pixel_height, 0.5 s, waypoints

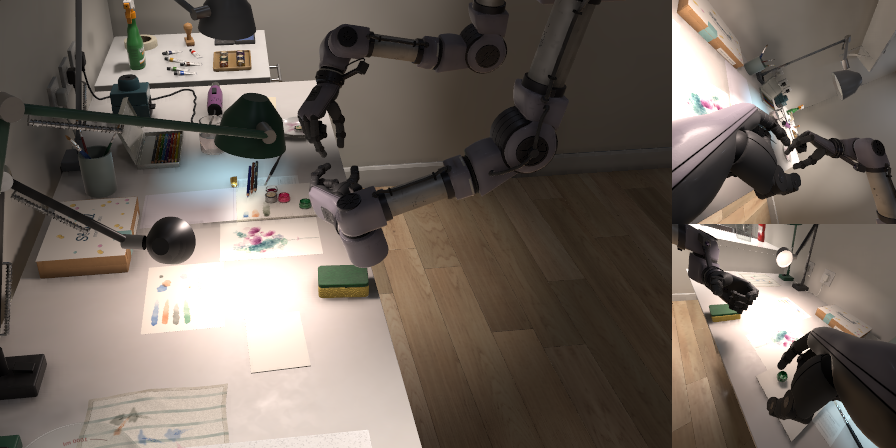R -20 739 1543, 25 94 -22, -73 4 -68, 26, tips 15 18 124, 23 75 126, 5 44 74, -11 40 66, -27 38 59. L 1 704 1359, 30 -17 94, 93 -18 -33, 25, tips 15 -19 124, 23 -74 125, 5 -43 74, -11 -40 66, -27 -38 59. Base. Camera 870, -1 52 85, 100 1 0

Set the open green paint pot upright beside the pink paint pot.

R330145133500500499501t500500500i500500500m500500500r500500499l500500500 L339170166500500500501t500501500i500500500m500500500r500500500l500500499 B500500500
